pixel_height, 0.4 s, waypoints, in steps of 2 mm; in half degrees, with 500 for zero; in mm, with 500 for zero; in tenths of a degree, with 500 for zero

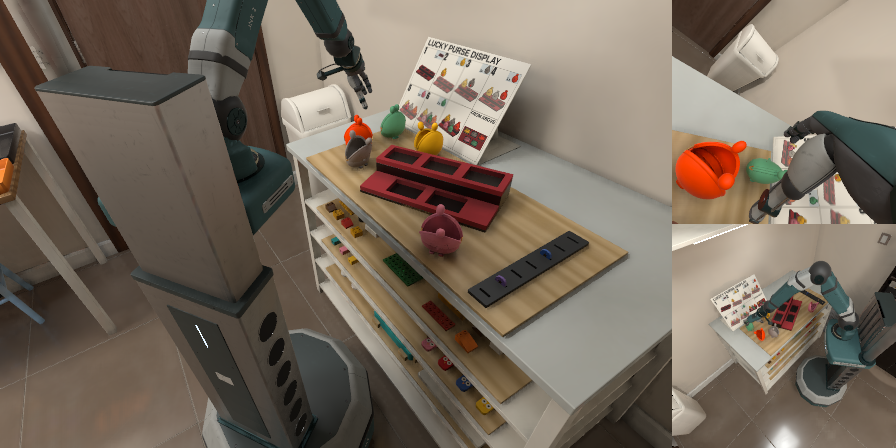R 52 468 1180, 34 94 -2, 10 -1 99, 96, tips 15 -13 123, 21 105 124, 4 106 126. Base. Camera 1440, -6 63 77, 100 9 0

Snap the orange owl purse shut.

R355104478500506509500t500500500i500500500m500500500 B500500500
